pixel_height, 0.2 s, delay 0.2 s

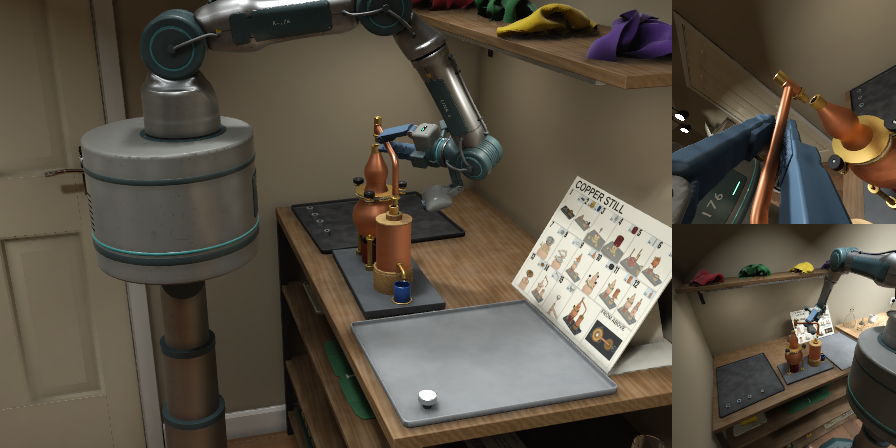R 105 475 1739, -77 5 64, 29 92 28, 13. Base. Camera 825, -1 36 93, 100 2 0

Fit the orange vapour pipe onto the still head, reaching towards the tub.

R383142351501501501494 B500500500
